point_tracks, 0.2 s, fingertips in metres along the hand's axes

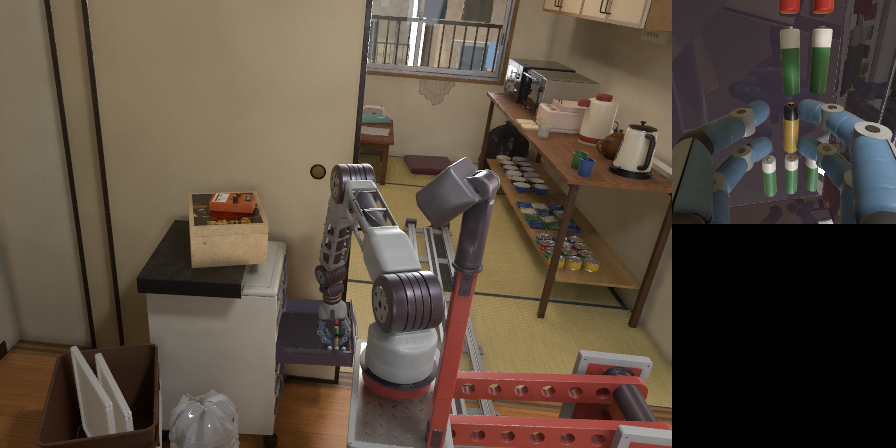R -5 384 1845, 5 91 41, 100 -5 -2, 23, tips 18 -19 147, 18 20 146, -18 19 146, -18 -19 146. Base. Camera 1469, 7 -91 -41
0: (331.6, 306.7, 1.796)
1: (327.2, 337.1, 1.846)
2: (339.9, 336.5, 1.845)
3 thumb: (0.018, -0.019, 0.147)
4 index: (0.018, 0.020, 0.146)
5 middle: (-0.018, 0.019, 0.146)
6 ring: (-0.018, -0.019, 0.146)
base: (0.000, 0.000, 0.000)

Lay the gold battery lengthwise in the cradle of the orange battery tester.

0: (332.3, 307.5, 1.797)
1: (326.1, 337.7, 1.847)
2: (339.2, 337.5, 1.847)
3 thumb: (0.018, -0.020, 0.147)
5 middle: (-0.018, 0.020, 0.147)
6 ring: (-0.018, -0.020, 0.146)
